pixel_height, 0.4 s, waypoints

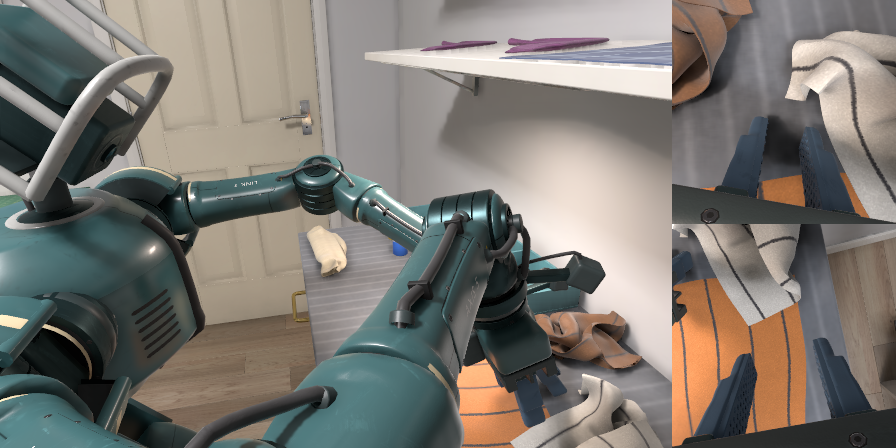R 167 352 348, 31 95 5, 13 1 -99, 44. L 286 477 496, 55 82 -12, -21 0 -98, 26. Base. Camera 498, -3 39 92, 100 7 0

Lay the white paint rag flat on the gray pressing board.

L565382016500500500500 B500500500
